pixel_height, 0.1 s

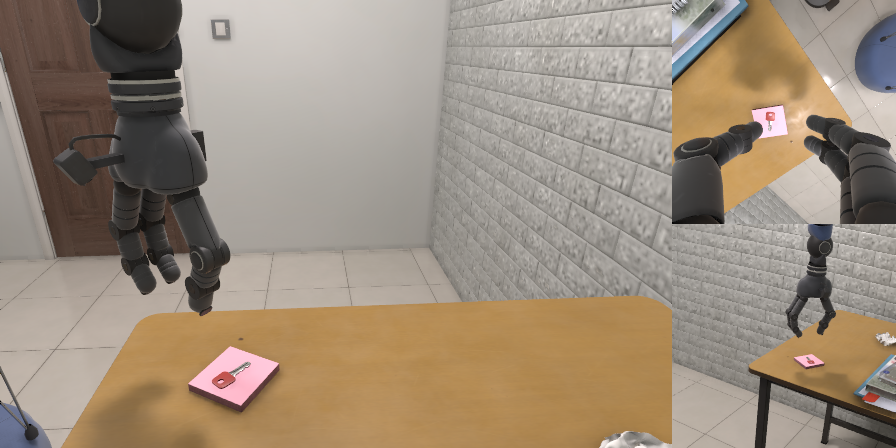R -169 229 404, 0 100 0, -78 0 63, 56, tips 0 -40 177, 15 38 178, -15 39 178. Camera 370, 0 38 93, 100 0 0

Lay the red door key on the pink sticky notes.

done
